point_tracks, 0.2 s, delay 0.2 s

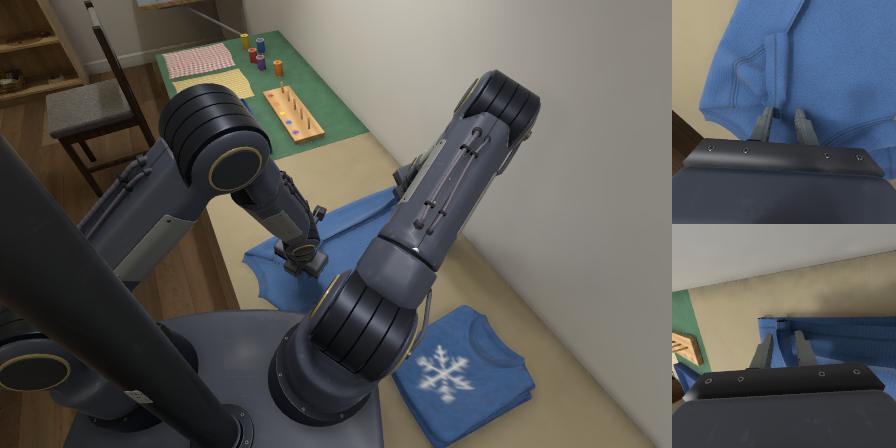R 185 -77 1052, -7 16 98, 42 90 -11, 31. L -79 105 895, -5 40 91, 86 48 -17, 32. Base. Camera 1559, -2 -66 -75
0: (413.2, 184.5, 0.934)
1: (397.4, 187.5, 1.055)
2: (405.2, 203.7, 1.049)
10: (299.9, 250.0, 0.785)
11: (311.1, 272.6, 0.890)
12: (292.7, 261.6, 0.899)
base: (0.000, 0.000, 0.000)

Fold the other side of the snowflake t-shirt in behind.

0: (415.6, 177.5, 0.907)
1: (401.0, 186.5, 1.028)
2: (410.5, 202.8, 1.016)
10: (300.1, 243.6, 0.764)
11: (312.3, 269.8, 0.866)
12: (293.5, 258.8, 0.876)
